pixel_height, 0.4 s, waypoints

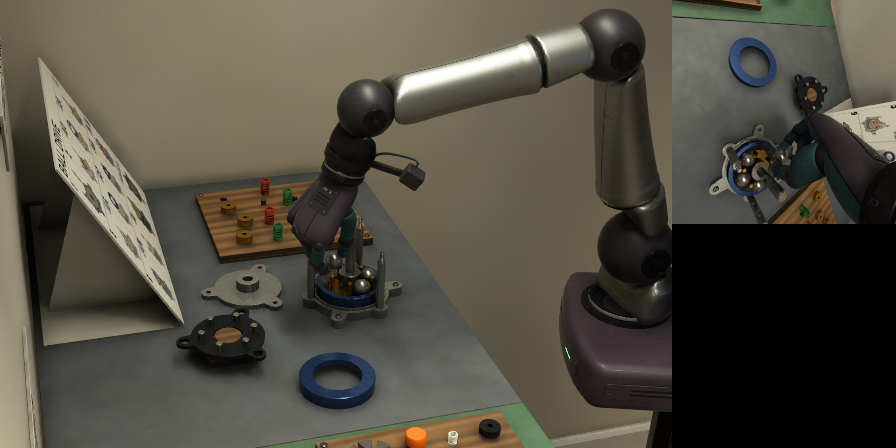R 17 770 1310, 13 89 43, -66 40 -63, 11, tips 15 29 124, 15 64 125, 6 45 62, -10 43 56, -22 42 51. Base. Camera 844, 1 48 88, 100 -3 0

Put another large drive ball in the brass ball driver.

R332280039500500500489t500508498i501492498m500499501r500500500l500500500 B500500500
